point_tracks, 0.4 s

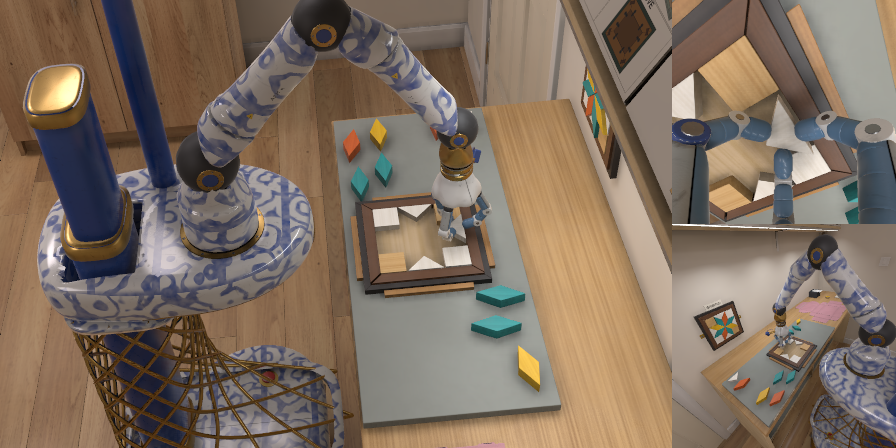R 233 7 1911, 8 70 71, 54 57 -62, 24, tips 0 -21 132, 17 9 133, -17 9 133. Base. Camera 2230, -7 -70 -71
0: (455.5, 181.6, 1.826)
1: (448.0, 220.4, 1.925)
2: (462.1, 233.4, 1.897)
3: (0.000, -0.021, 0.132)
4: (0.017, 0.009, 0.133)
5: (-0.017, 0.009, 0.133)
base: (0.000, 0.000, 0.000)

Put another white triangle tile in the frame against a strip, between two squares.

0: (456.4, 185.2, 1.832)
1: (451.2, 225.9, 1.926)
2: (460.5, 234.4, 1.908)
3: (0.000, -0.020, 0.131)
4: (0.013, 0.008, 0.131)
5: (-0.014, 0.008, 0.131)
